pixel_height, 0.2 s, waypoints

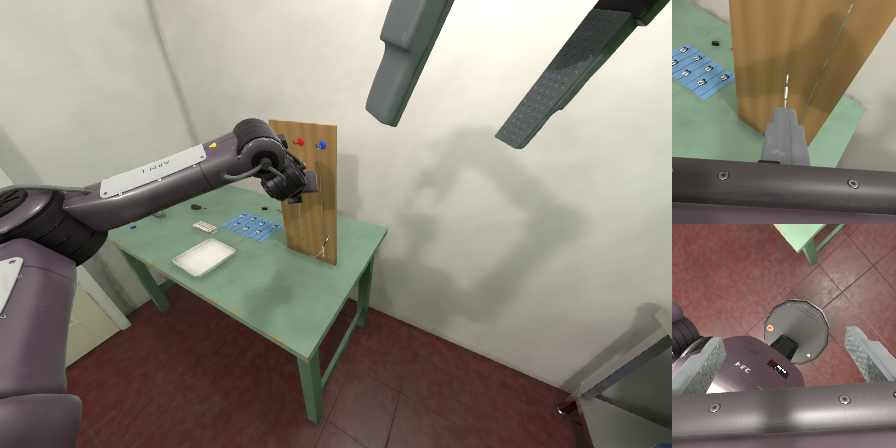R 80 18 150, -28 95 15, 89 20 40, 110. L -103 254 577, -3 47 88, 99 -9 8, 0. Camera 677, 0 55 84, 100 0 0

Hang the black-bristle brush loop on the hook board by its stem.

R467113659500500500500 L297176446511492488500
